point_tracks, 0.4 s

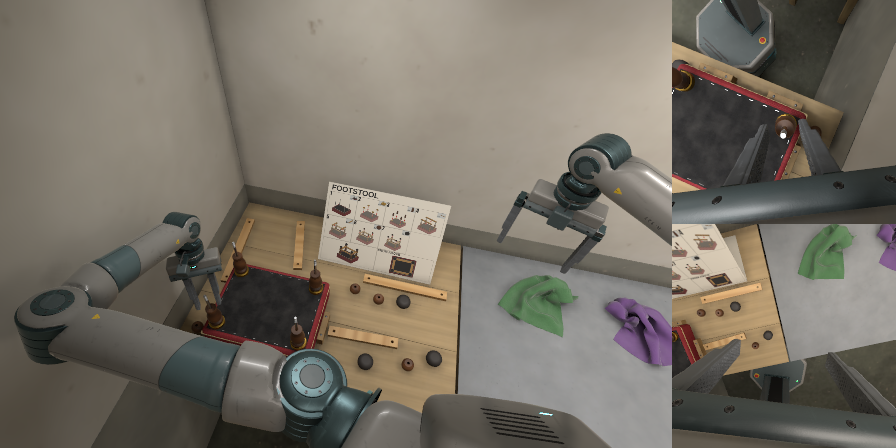R 433 59 829, -3 65 76, 82 45 -35, 128. L -360 219 1064, 5 81 58, -96 21 -21, 45. Base. Camera 1176, 3 -64 -76
0: (558.5, 213.4, 0.737)
1: (499.5, 234.2, 0.855)
2: (567.4, 266.4, 0.802)
10: (195.8, 269.2, 0.994)
11: (195.1, 303.7, 1.057)
12: (218.7, 298.0, 1.070)
base: (0.000, 0.000, 0.000)

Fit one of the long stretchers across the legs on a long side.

0: (558.9, 213.6, 0.736)
1: (499.8, 234.4, 0.854)
2: (567.7, 266.6, 0.802)
10: (195.5, 244.6, 0.920)
11: (197.4, 284.2, 0.981)
12: (221.8, 274.5, 1.002)
